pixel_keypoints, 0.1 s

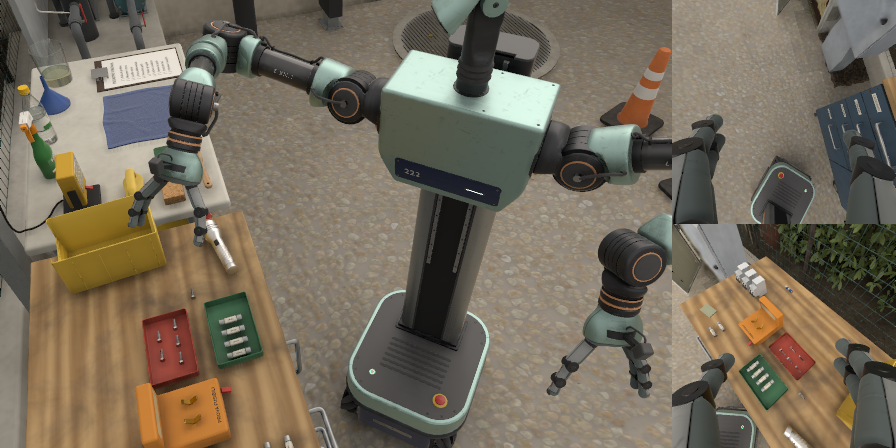R -310 7 1020, -23 96 17, -94 -27 21, 112, tips 0 -65 147, 12 64 148, -12 64 148. L 432 267 913, -4 93 37, -100 -1 -10, 126, tips 0 75 145, 12 -74 147, -12 -74 147. Camera 1948, -1 -68 -74

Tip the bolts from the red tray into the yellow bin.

R331443519358548516289528506t500496499i500504499m500504499 L775646500
